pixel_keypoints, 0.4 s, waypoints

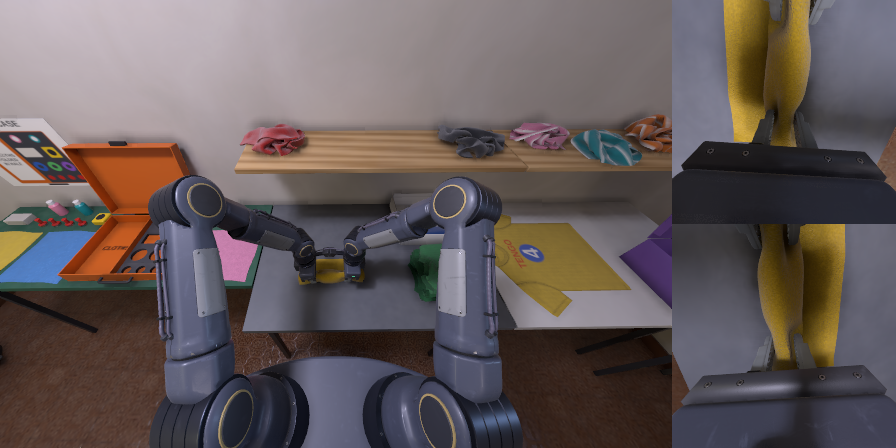R 42 188 830, -11 63 77, -4 -78 63, 28. L -84 192 828, 10 62 78, 4 78 -62, 28. Base. Head 0 48. Camera 775, 0 -67 -74

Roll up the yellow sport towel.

R514539531511579503510567502 L471541530476581502477570501 B500500500 E501500
